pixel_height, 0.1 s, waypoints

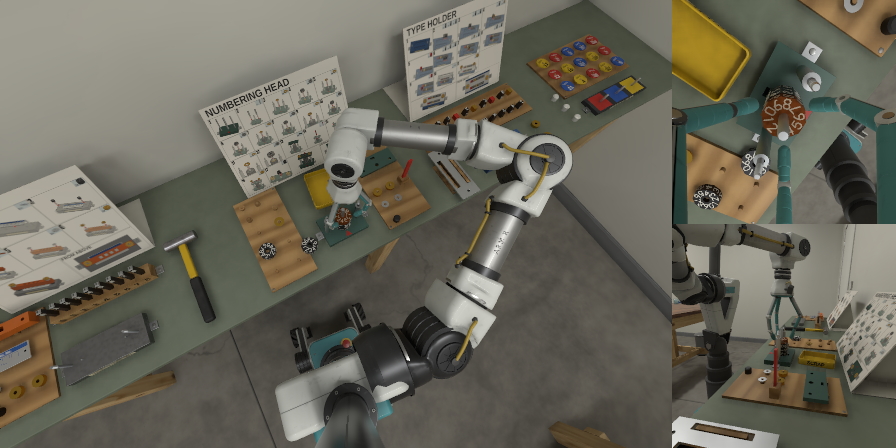R 18 773 329, 0 100 0, 48 0 -88, 62, tips 0 -37 200, 32 19 200, -32 19 199. Camera 869, 0 93 36, 100 0 0

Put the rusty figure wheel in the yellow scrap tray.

R342214081500500500501t500500500i500500500m500500500
